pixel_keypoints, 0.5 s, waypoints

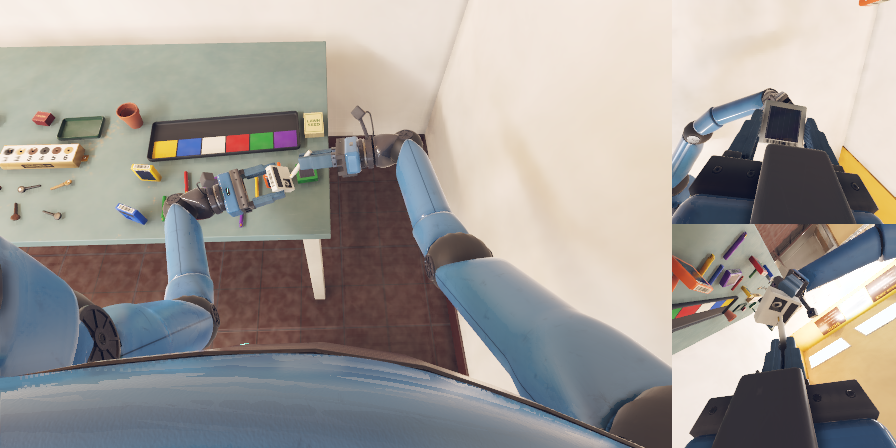R -70 -141 791, -99 11 10, -2 57 -82, 9. L -141 -100 826, 95 -30 10, -32 -93 17, 59. Camera 867, 0 -45 -89

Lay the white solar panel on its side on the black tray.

R520396504468404500467410509 L389457499435415498444454500
